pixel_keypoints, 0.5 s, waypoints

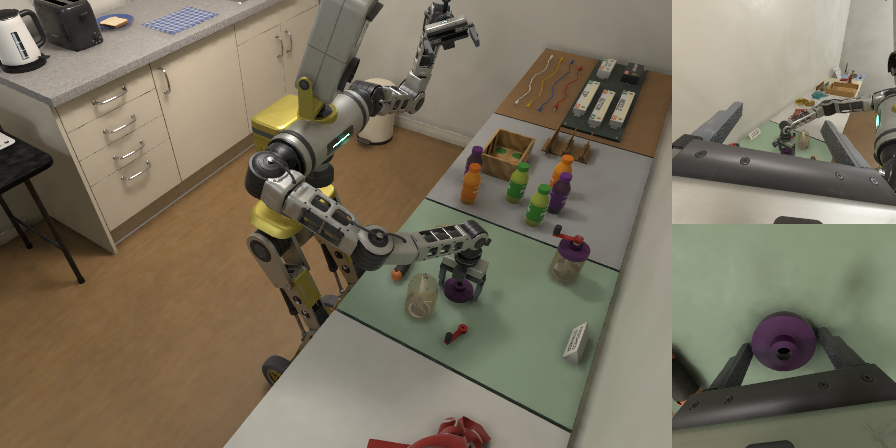R 345 181 1371, 1 74 68, 84 37 -41, 92. L 315 -472 1306, 5 73 -69, -96 22 17, 110. Base. Camera 1079, 0 -74 -68

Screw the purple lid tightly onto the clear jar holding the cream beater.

R628551500606584497636604503 L607207500 B500500500
